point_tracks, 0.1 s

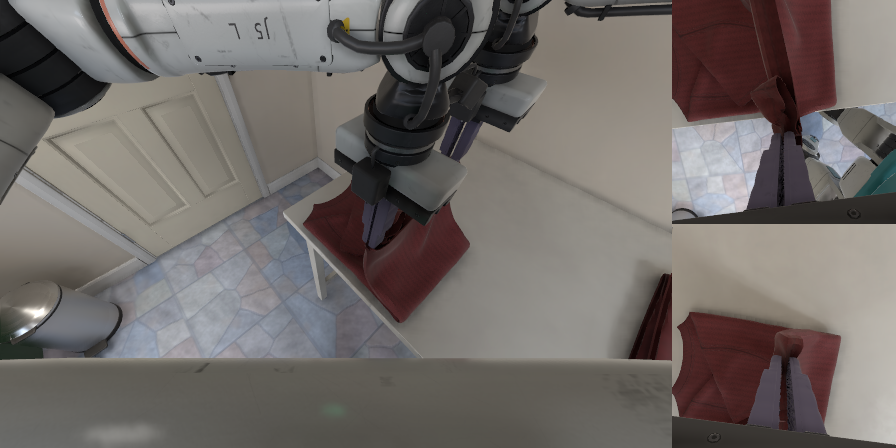R 215 -115 433, 10 49 86, 68 60 -42, 8. L 58 19 351, 0 57 82, 68 60 -42, 2. Base. Head 0 55. Camera 1313, 0 -57 -82
0: (472.7, 104.3, 0.330)
1: (439.7, 159.9, 0.439)
2: (452.5, 166.9, 0.427)
10: (387.0, 178.9, 0.252)
11: (377.8, 239.7, 0.346)
12: (367.0, 230.8, 0.355)
base: (0.000, 0.000, 0.000)
head: (0.001, 0.959)

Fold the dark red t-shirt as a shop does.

0: (480.7, 105.9, 0.327)
1: (446.3, 161.5, 0.436)
2: (457.7, 167.9, 0.425)
10: (392.8, 179.8, 0.252)
11: (381.5, 240.3, 0.346)
12: (371.5, 231.8, 0.354)
base: (0.000, 0.000, 0.015)
